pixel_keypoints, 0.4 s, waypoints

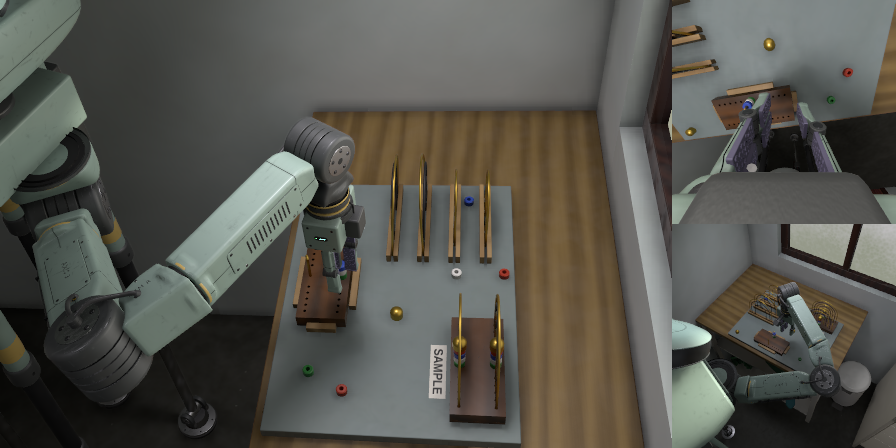R 4 70 1268, 10 67 74, -28 73 -62, 33. Base. Camera 1126, -10 -67 -74

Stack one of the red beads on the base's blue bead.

R493650474512701473490741478 B500500500
